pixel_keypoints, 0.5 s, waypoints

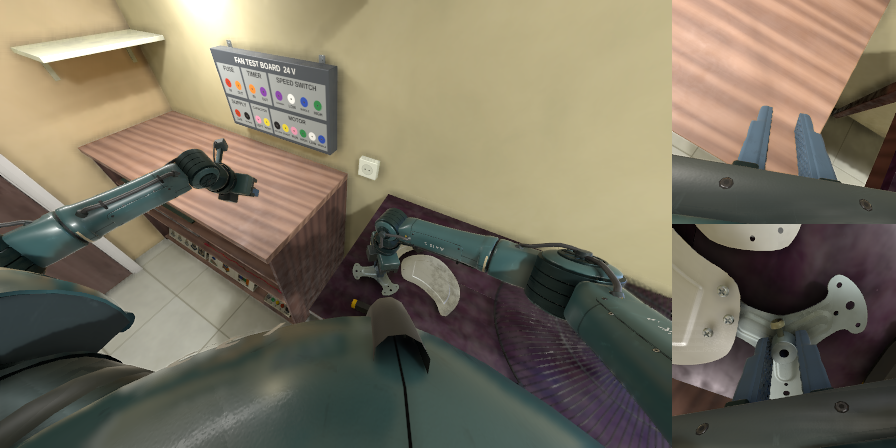R 130 137 687, 0 65 76, 14 75 -65, 23. L -250 -94 660, 12 8 99, 98 14 -13, 23. Base. Head 11 49. Camera 1394, 0 -66 -75

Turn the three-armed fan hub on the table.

R550523466540553466547565477 L389434500 B500500500 E500499
